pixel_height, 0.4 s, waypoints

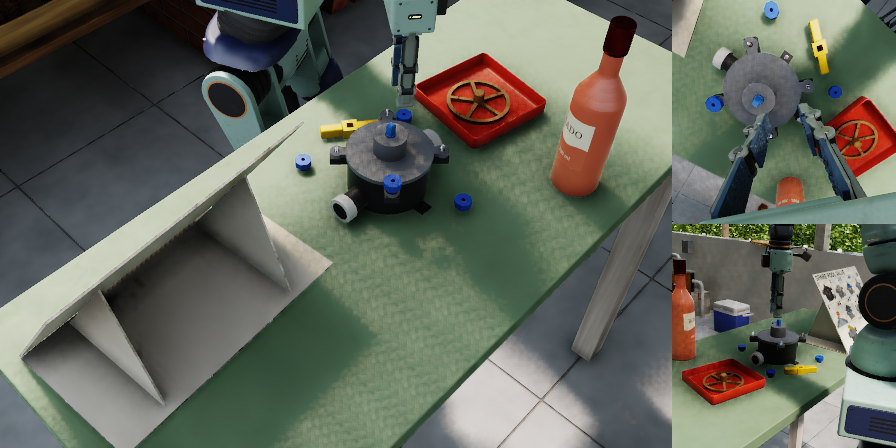R 98 812 958, 0 100 -2, -10 2 99, 39. Camera 992, 0 77 64, 100 0 0

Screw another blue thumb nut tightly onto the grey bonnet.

R405070137501450501500
